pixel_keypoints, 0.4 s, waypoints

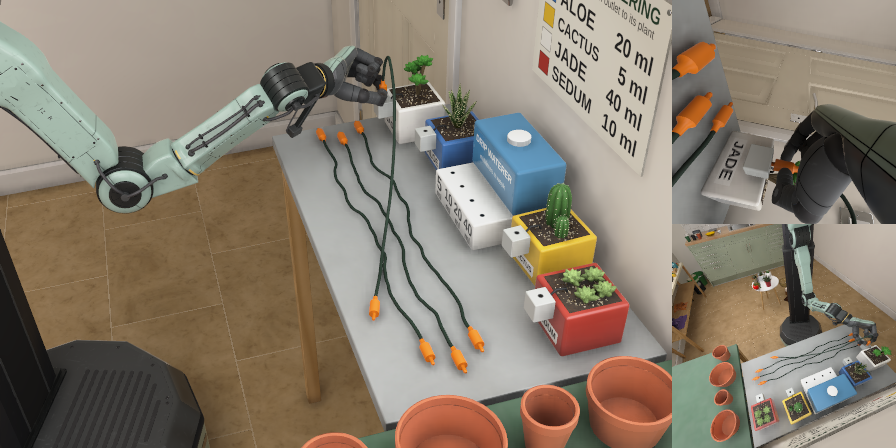R 102 -268 1658, 91 23 33, -6 -72 69, 2, tips 20 39 128, 25 67 131, 8 54 75, -14 52 67. Camera 907, -5 -79 -61

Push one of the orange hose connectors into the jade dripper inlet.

R495282502550311505549303502t504522488i504479486m500501499r500501499
